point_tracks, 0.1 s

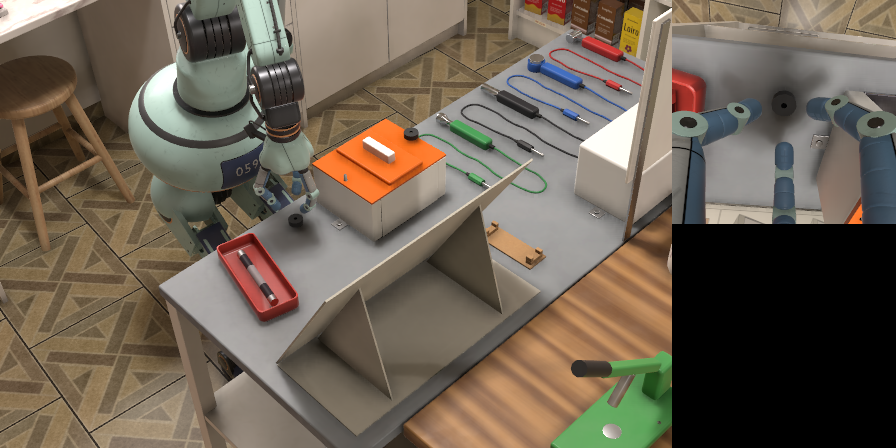R -80 -45 1774, 6 74 67, 95 -25 18, 44, tips 0 -30 147, 26 15 147, -25 15 146. Base. Camera 1218, -7 -74 -67
0: (284.6, 145.7, 1.694)
1: (274.3, 202.5, 1.768)
2: (307.9, 194.0, 1.780)
3: (0.000, -0.030, 0.147)
4: (0.026, 0.015, 0.147)
5: (-0.025, 0.015, 0.146)
base: (0.000, 0.000, 0.000)

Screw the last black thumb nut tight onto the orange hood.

0: (286.5, 154.7, 1.706)
1: (276.1, 210.7, 1.780)
2: (309.5, 202.2, 1.791)
4: (0.027, 0.015, 0.147)
